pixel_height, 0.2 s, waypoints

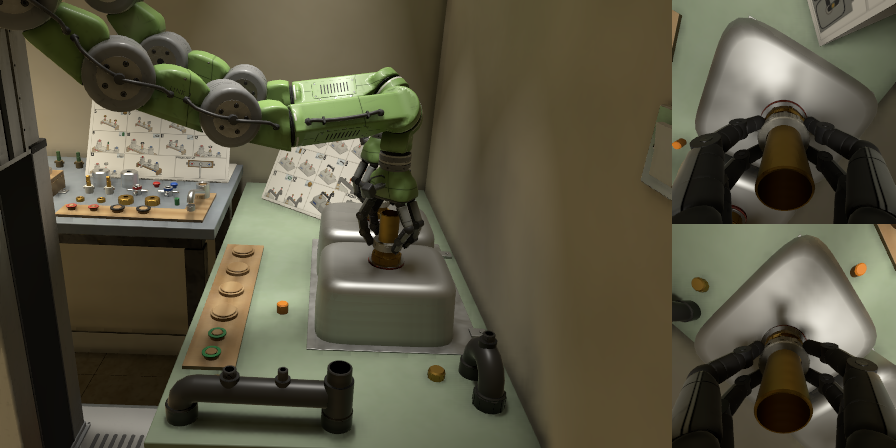R 126 465 1045, 0 100 0, -79 0 61, 41, tips 19 -29 146, 18 29 146, -18 29 146, -18 -29 146. L 123 466 1286, 0 100 0, 89 0 46, 42, tips 18 29 146, 18 -29 146, -18 -29 146, -18 28 146. Base. Camera 637, 2 38 92, 100 -5 0

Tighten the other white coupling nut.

R387240172500529500485t500506499i500490498m500489497r500510497 L377197171500529500485t500493498i500511498m500510498r500490498 B500500500
